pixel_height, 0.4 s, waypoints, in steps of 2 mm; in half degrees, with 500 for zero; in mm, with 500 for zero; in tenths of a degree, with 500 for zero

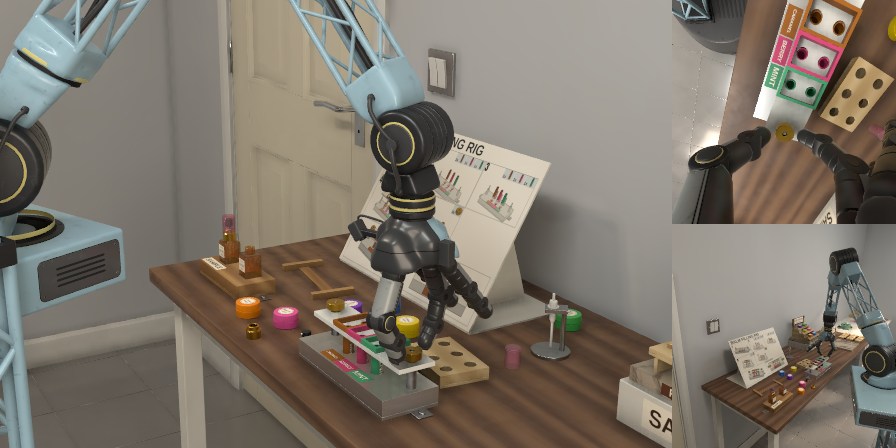R 99 551 1258, 2 100 1, 69 -2 73, 35, tips 0 -30 176, 30 125 157, 0 28 178, -30 125 157. Base. Camera 1452, 0 30 96, 100 0 0

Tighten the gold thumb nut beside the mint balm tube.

R411343447500447500489t500505500i500500500m500494500r500499501 B500500500
